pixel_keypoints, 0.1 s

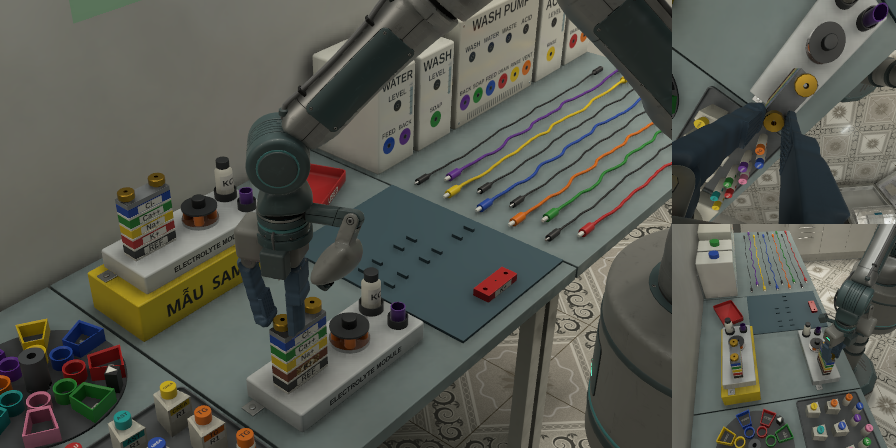R -58 126 1252, 4 84 54, 95 15 -29, 25. Base. Camera 943, -2 -83 -55

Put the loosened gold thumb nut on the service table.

R450526501441639498470640506 B500500500
